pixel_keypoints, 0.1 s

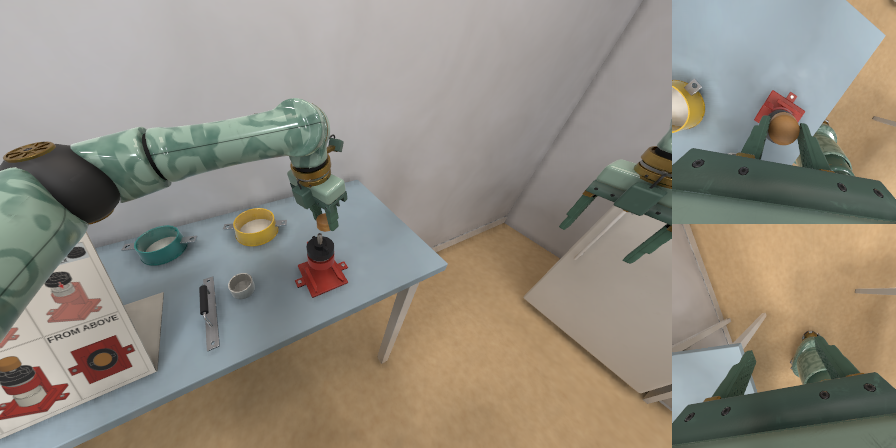R 459 24 405, -1 75 67, 50 58 -64, 82. L -23 -10 509, 14 64 75, 72 46 -52, 39. Base. Head 4 41. Camera 509, 0 -75 -66

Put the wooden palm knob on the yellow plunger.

R824429500 L474429490494501498479487485 B500500500
